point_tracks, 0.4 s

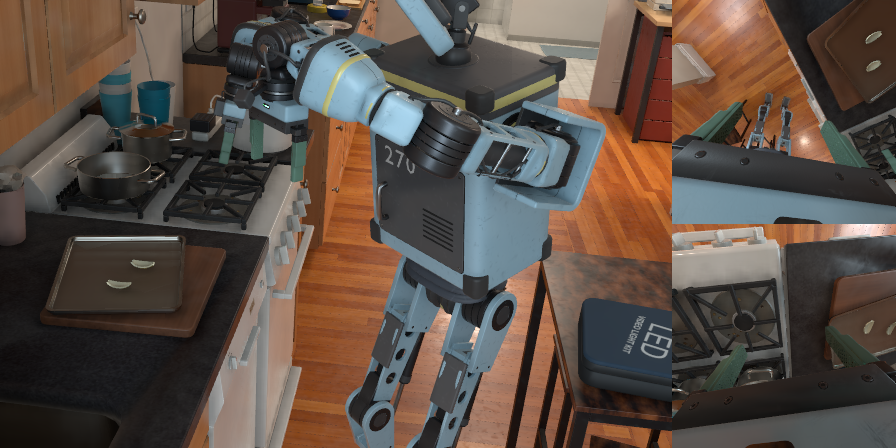R -249 -166 1899, -25 91 33, 5 35 -93, 110. L -104 -106 1456, -6 90 43, -62 -38 69, 110. Camera 876, 6 -90 -43
0: (236.3, 98.9, 1.859)
1: (227.4, 142.1, 1.959)
2: (223.0, 157.7, 1.838)
10: (277.7, 95.2, 1.404)
11: (254.6, 150.0, 1.501)
12: (297.5, 174.3, 1.412)

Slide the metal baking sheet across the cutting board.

0: (228.5, 109.5, 1.826)
1: (229.4, 149.3, 1.938)
2: (208.7, 168.9, 1.823)
10: (277.6, 95.3, 1.404)
11: (254.5, 150.1, 1.501)
12: (297.5, 174.5, 1.412)
